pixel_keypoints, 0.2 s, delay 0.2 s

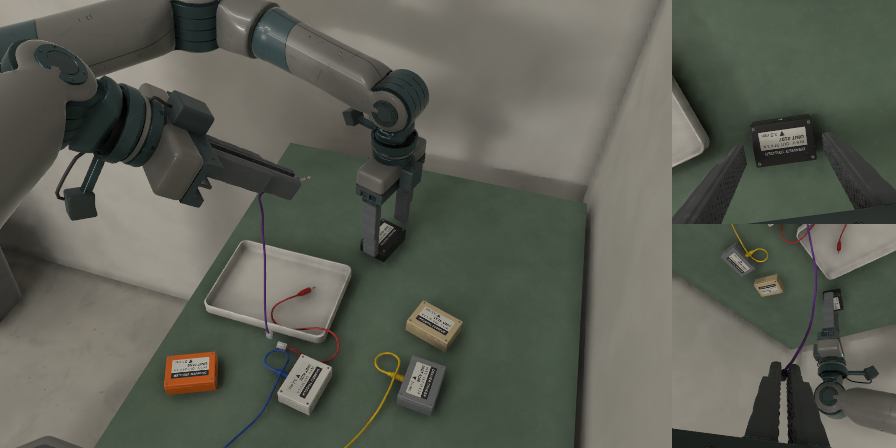R -58 -46 653, 69 22 69, -44 -63 64, 8. L 86 12 1009, 0 71 70, 59 -57 57, 86. Camera 758, 0 -71 -70

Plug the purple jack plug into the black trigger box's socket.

R354387500450444504443429496 L553442515564495513532548514
